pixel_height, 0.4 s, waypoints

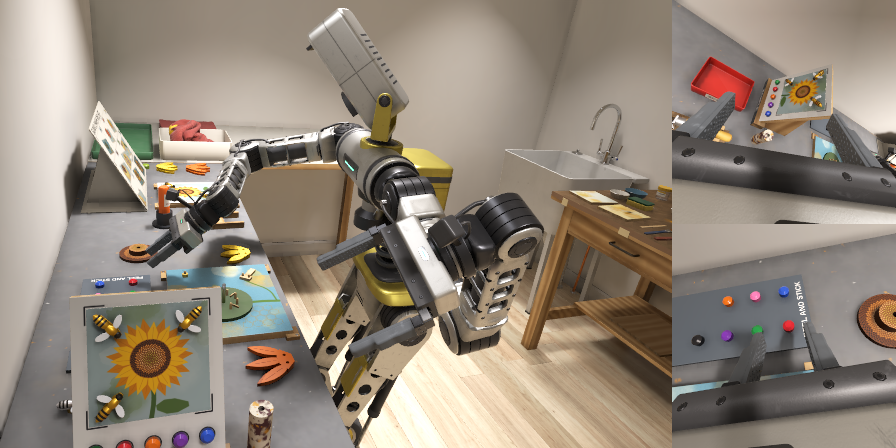R -367 576 1038, -72 65 -25, -37 -6 93, 46. L 45 309 494, -85 51 -12, -36 -41 84, 110. Base. Camera 660, 5 39 92, 99 -12 0

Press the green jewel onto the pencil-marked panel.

R143275061493503500500 L343300351 B500500500
